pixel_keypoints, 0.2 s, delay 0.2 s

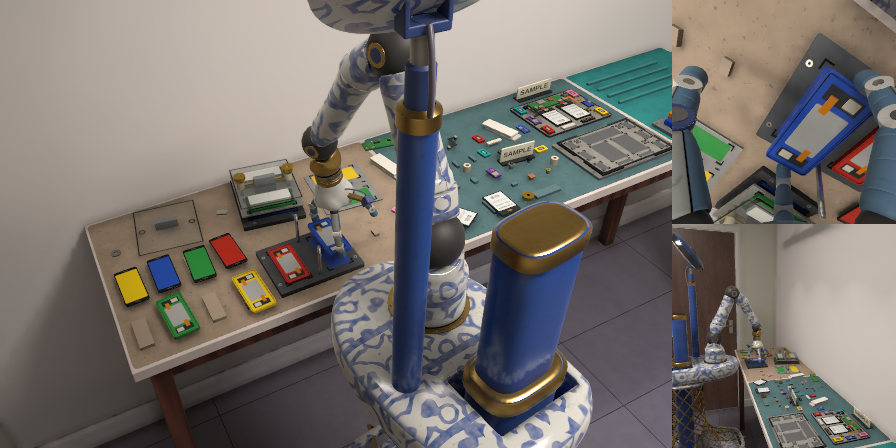R 15 8 1516, 19 70 69, -87 44 -21, 140, tips 0 -82 147, 66 38 147, -66 37 146. Base. Camera 1046, -4 -76 -64

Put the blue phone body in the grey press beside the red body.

R495454505532490504478531506t500500500i487498503m513498503 B500500500
